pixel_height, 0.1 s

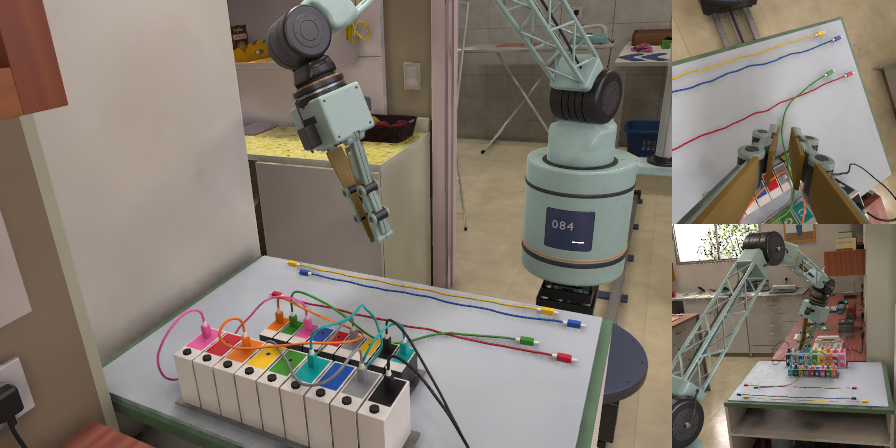R 42 378 906, 32 94 -15, 48 -30 -83, 16. Base. Camera 597, -3 38 93, 100 7 0

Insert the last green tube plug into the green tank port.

R394232210505510483500
